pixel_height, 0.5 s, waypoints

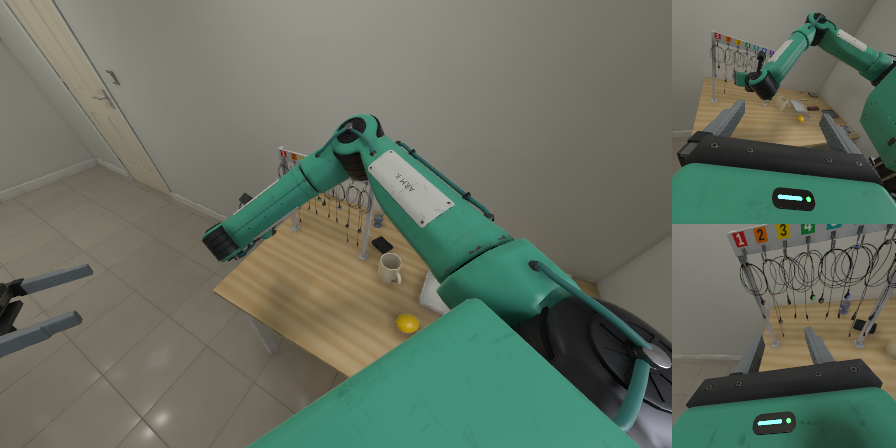R -196 464 532, 29 35 89, 95 0 -31, 59. L -401 317 175, 79 15 59, 61 -18 -77, 110. Base. Head -29 44. Camera 782, 0 69 72, 100 0 0

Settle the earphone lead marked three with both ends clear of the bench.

done
